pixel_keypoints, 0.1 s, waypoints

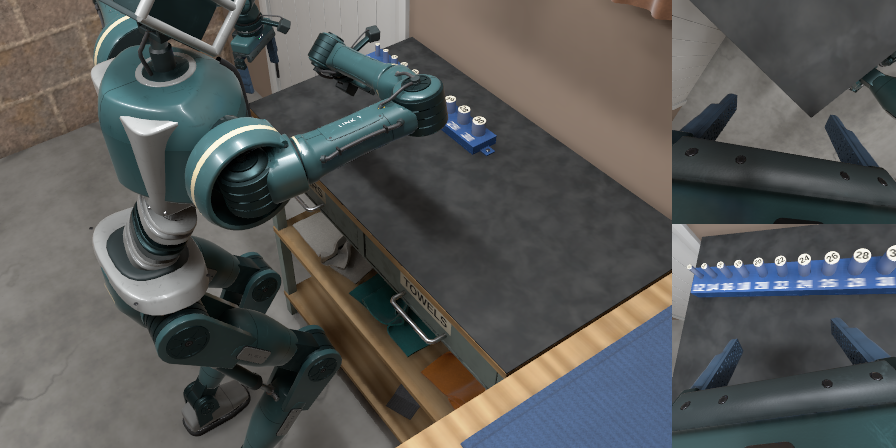R 86 -296 1658, 49 18 85, 72 47 -51, 110. L -177 -360 1815, 14 66 73, -44 71 -55, 110. Base. Camera 1884, -6 -70 -71

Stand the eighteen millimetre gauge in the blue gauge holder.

R511277488515289489561323489 L414210499412298500438250499 B500500500
